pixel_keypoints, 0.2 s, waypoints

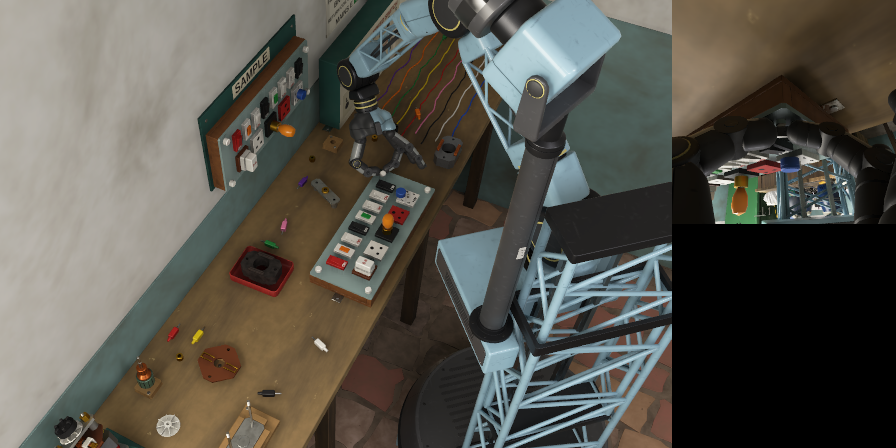R 123 -137 2066, 24 89 38, 93 -33 17, 8, tips 0 -18 157, 30 100 173, 0 13 161, -30 100 174. Camera 2347, 1 -64 -77

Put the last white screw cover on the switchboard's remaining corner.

R535358500539425500551419500t500499500i500502500m500501500r500502500
